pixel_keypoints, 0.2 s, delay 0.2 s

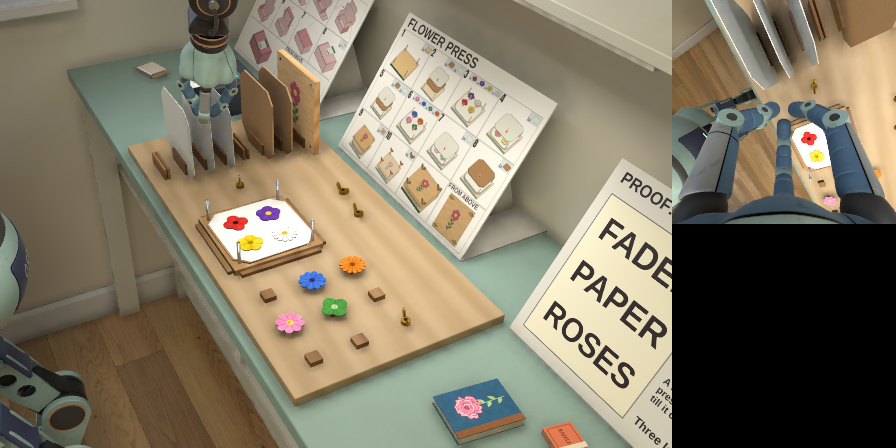R -223 -191 1348, -17 63 76, 87 46 -19, 13, tips 0 -14 146, 12 7 146, -13 7 146. Base. Camera 1632, 3 -81 -59

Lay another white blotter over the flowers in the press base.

R346215523334281526351299527t500499501i500501500m501500500 B500500500
